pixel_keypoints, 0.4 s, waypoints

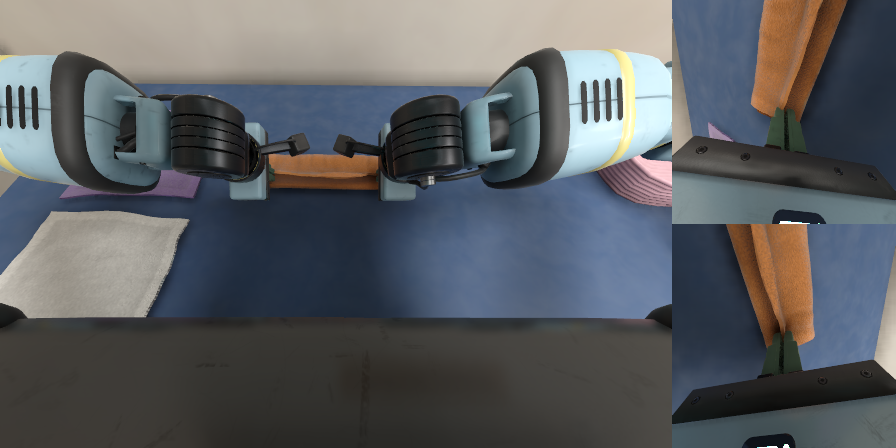R 92 -98 447, -1 -5 100, -1 -100 -5, 3. L -135 -99 448, 0 -5 100, 1 100 5, 3. Base. Head 0 61. Camera 376, 0 -48 -88

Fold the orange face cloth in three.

R564411491545443494545417493 L407412492432440495431418494 B500500500
